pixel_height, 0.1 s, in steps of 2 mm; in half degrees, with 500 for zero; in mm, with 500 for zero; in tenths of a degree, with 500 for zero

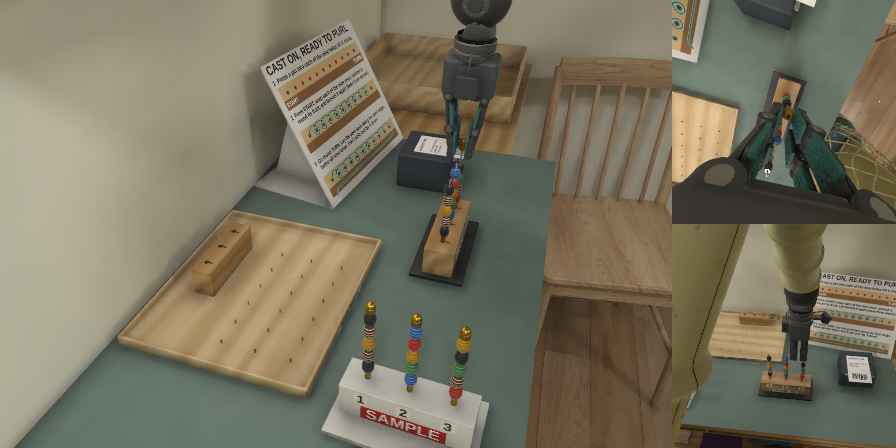R 207 447 883, 0 100 0, 94 0 -33, 15. Base. Camera 1443, 0 57 82, 100 0 0

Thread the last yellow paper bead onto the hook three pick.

R461143496500500500494 B500500500
